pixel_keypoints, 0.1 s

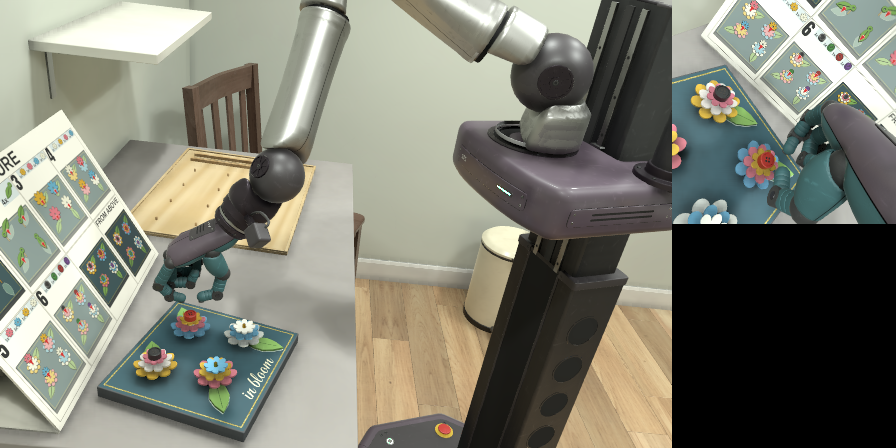R -214 117 874, -12 87 48, -98 -3 -19, 5, tips 17 32 106, 18 63 108, 6 43 73, -10 40 63, -21 39 57. Base. Camera 1429, 11 -87 -48

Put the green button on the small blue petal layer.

R364477554376578550352576551t500493502i499506500m500500500r500500502l500500502 B500500500
